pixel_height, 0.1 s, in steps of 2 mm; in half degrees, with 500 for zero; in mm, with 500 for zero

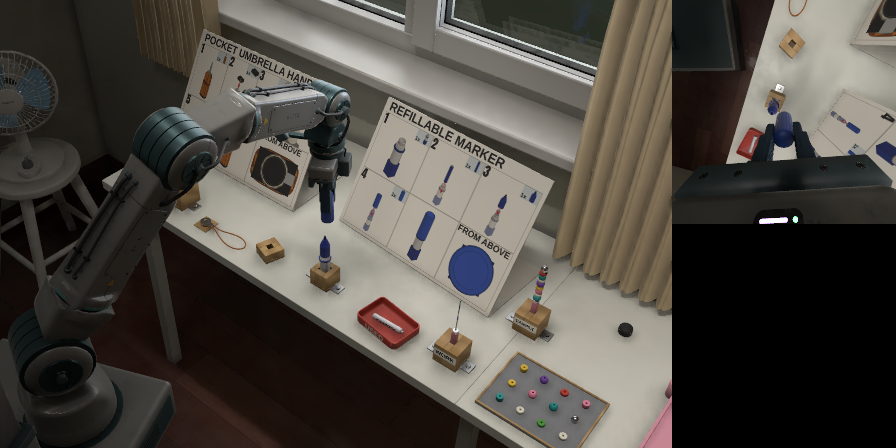R -11 979 1208, 2 100 0, 22 0 98, 25. Camera 1887, 0 65 76, 100 0 0

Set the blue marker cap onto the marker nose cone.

R325214445500468501494
